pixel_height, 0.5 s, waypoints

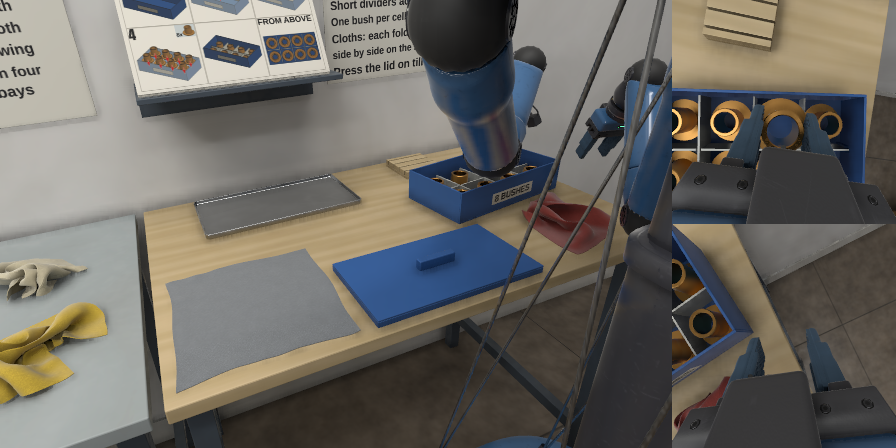R 617 390 1068, -6 87 49, 99 0 13, 48. L 371 365 1144, -19 86 46, 92 0 39, 44. Base. Camera 500, -2 47 88, 100 5 0

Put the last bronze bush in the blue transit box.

R592149110 L482148101500500500490 B500500500
